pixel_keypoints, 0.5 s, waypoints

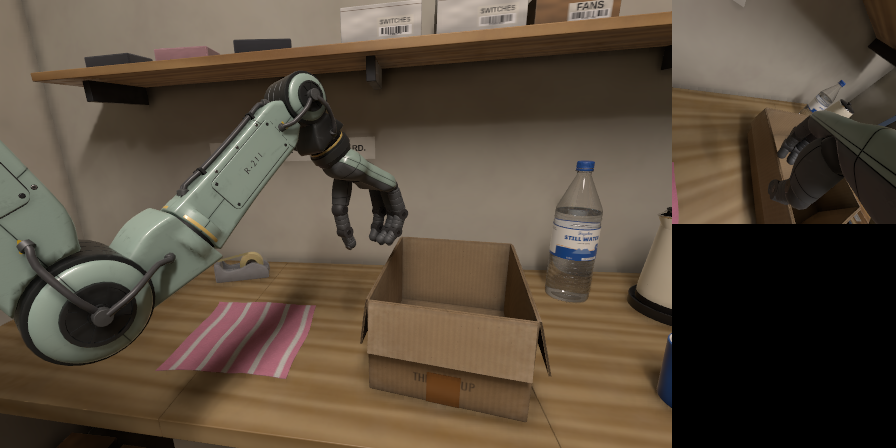R 51 22 623, 5 96 27, 86 -18 48, 37, tips 20 28 149, 27 84 150, 5 85 150, -16 85 145. Camera 417, -5 -96 -28

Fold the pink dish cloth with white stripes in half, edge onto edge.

R481455632473542642495538611t500501500i500499500m500498500r500498500
